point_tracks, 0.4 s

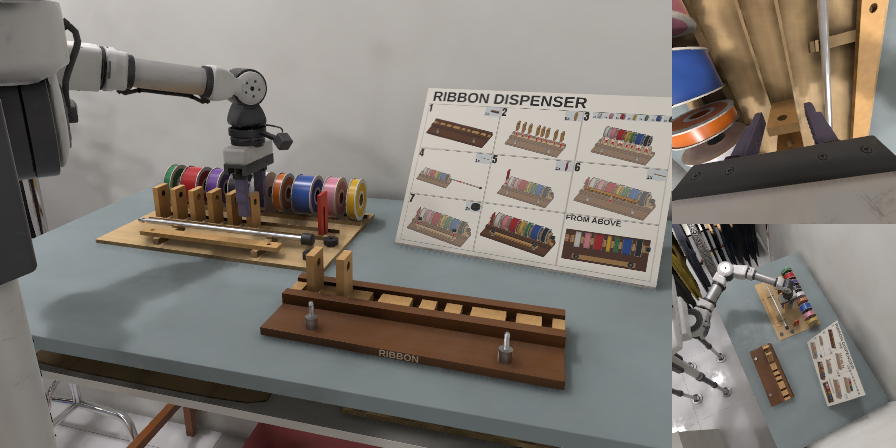R -161 -36 1094, 2 95 33, -34 31 -89, 55. Base. Camera 383, -2 -94 -33
0: (247.4, 142.9, 1.055)
1: (260.6, 199.1, 1.127)
2: (242.2, 210.2, 1.061)
base: (0.000, 0.000, 0.000)

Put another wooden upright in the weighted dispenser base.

0: (247.5, 142.8, 1.055)
1: (257.5, 200.9, 1.115)
2: (245.6, 208.0, 1.072)
